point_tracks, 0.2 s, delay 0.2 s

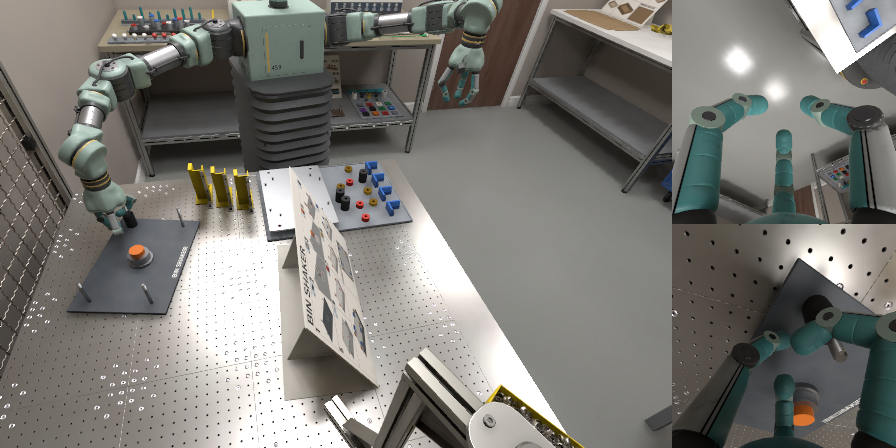R -582 13 1000, -5 73 68, 100 2 6, 15, tips 0 0 147, 28 -1 110, -16 10 108. L 356 -375 1106, -6 72 69, -100 1 -9, 37, tips 0 27 146, 23 -13 147, -23 -13 146. Base. Camera 767, 6 -72 -69
0: (101.7, 192.9, 0.918)
1: (111.5, 227.9, 0.999)
2: (125.0, 228.1, 1.001)
3: (0.000, 0.000, 0.147)
4: (0.028, -0.001, 0.110)
5: (-0.016, 0.010, 0.108)
10: (467.1, 55.0, 1.023)
11: (445.6, 96.6, 1.103)
12: (464.1, 97.1, 1.109)
13: (0.000, 0.027, 0.146)
14: (0.023, -0.013, 0.147)
15: (-0.023, -0.013, 0.146)
base: (0.000, 0.000, 0.000)

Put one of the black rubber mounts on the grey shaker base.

0: (107.8, 196.3, 0.909)
1: (119.9, 231.1, 0.990)
2: (127.6, 231.4, 0.991)
4: (0.005, 0.021, 0.101)
10: (468.0, 56.3, 1.023)
11: (446.2, 97.7, 1.103)
12: (464.8, 98.3, 1.108)
14: (0.022, -0.013, 0.146)
base: (0.000, 0.000, 0.001)
